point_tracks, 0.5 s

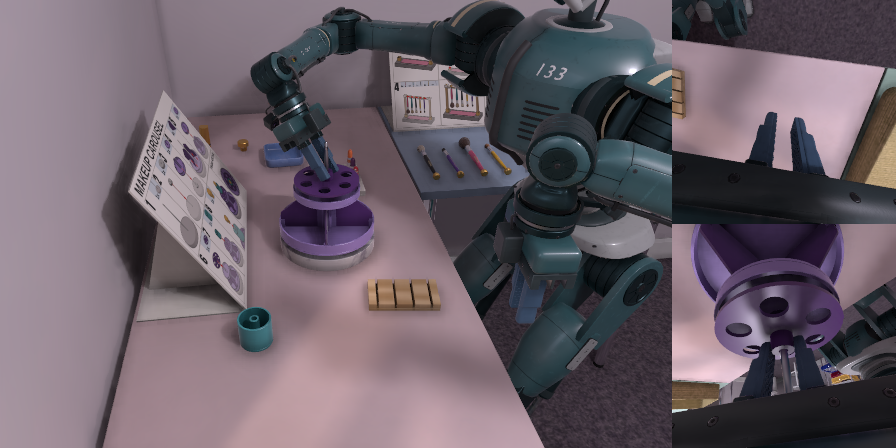R -17 -103 1077, 49 84 23, 50 -49 71, 23. L 226 99 675, 0 83 56, 2 56 -83, 17. Base. Camera 1441, 0 -83 -56
0: (294.9, 114.6, 1.049)
1: (320.6, 174.3, 1.062)
2: (331.9, 165.0, 1.092)
10: (542.3, 222.6, 0.608)
11: (526.4, 315.3, 0.660)
12: (517.2, 294.4, 0.691)
base: (0.000, 0.000, 0.000)

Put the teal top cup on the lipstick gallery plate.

0: (288.8, 104.8, 1.045)
1: (310.3, 168.2, 1.047)
2: (330.3, 152.5, 1.099)
10: (428.8, 243.9, 0.654)
11: (446.6, 316.3, 0.720)
12: (427.1, 300.3, 0.745)
